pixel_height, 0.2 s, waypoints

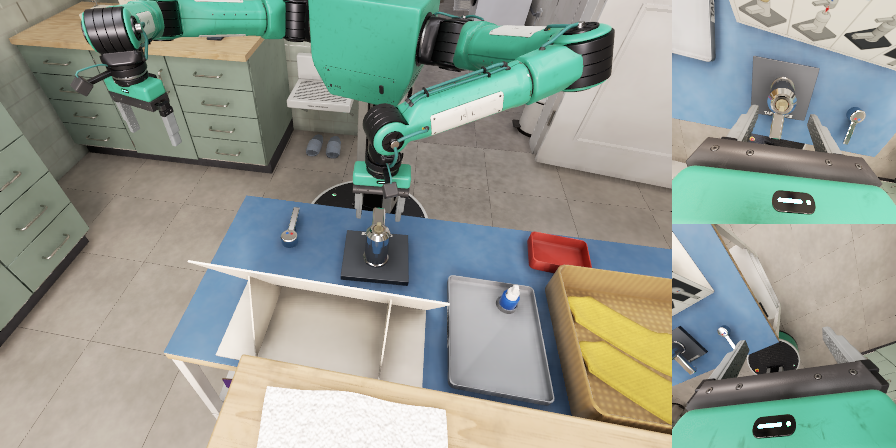R -397 458 712, 0 100 0, -90 0 44, 110. L 85 588 590, 0 100 -1, -99 0 13, 73. Camera 759, -1 72 69, 100 1 0

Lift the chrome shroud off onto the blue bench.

R153131302500500500500 L379215164500500499500
